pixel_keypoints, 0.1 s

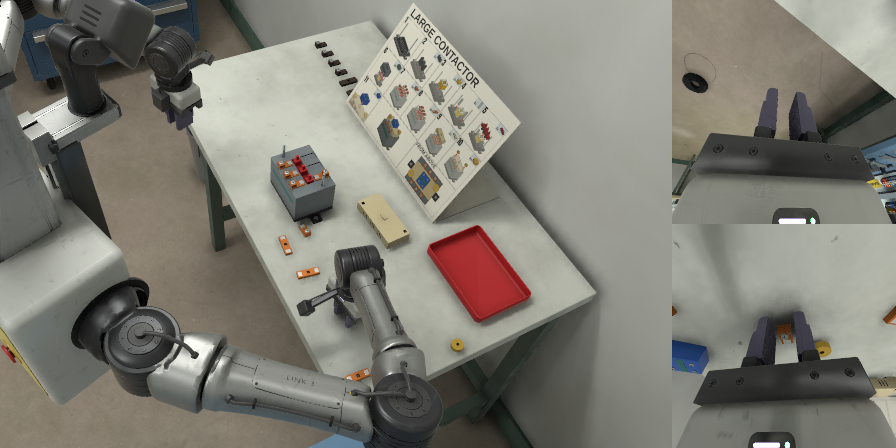R 25 178 1325, -9 59 81, -60 -67 43, 26. L -326 -221 1380, -9 58 81, 74 58 -34, 18. Base. Camera 1188, 9 -58 -81

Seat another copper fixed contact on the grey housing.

R518585500515638503507624497 B500500500
